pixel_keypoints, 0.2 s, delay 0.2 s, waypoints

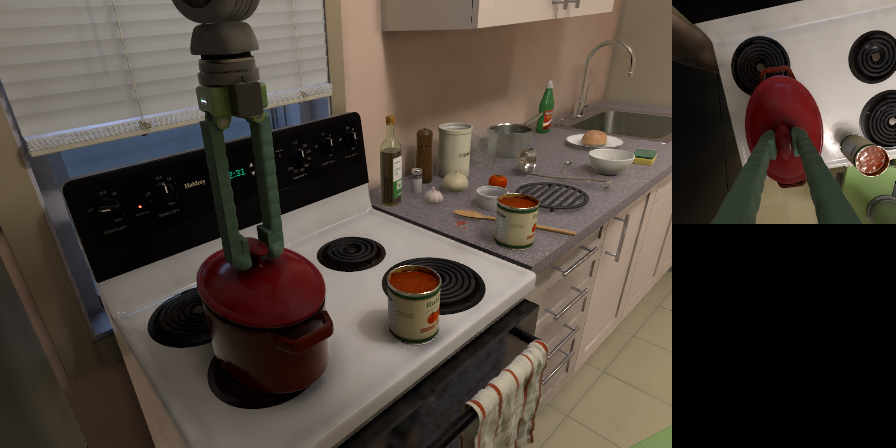R -113 32 601, 5 90 42, 80 -29 53, 25. Camera 468, -6 -90 -44

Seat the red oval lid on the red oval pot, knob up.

R406411501411539512425531491
